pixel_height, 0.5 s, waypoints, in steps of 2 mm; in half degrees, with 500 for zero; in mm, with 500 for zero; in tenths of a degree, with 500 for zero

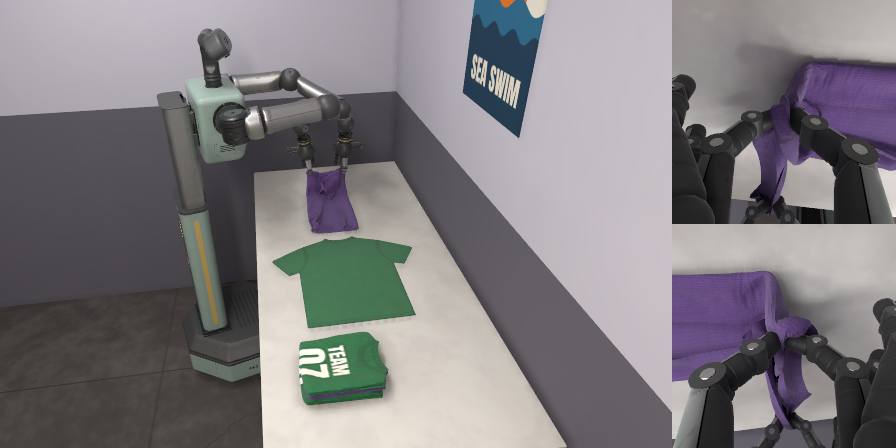R -134 1009 2026, 12 99 10, -15 -8 99, 1, tips 0 -11 143, 23 78 145, 0 7 145, -23 84 143. L 19 1009 2043, -6 100 6, 15 7 -99, 1, tips 0 12 144, 23 -77 145, 0 -7 145, -23 -78 145. Base. Camera 1939, -1 54 84, 100 1 0

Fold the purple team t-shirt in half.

R309169472501500500499t500506498i500500500m500492496r500504497 L343167472501500500499t500493498i500500500m500510496r500500500 B500500500
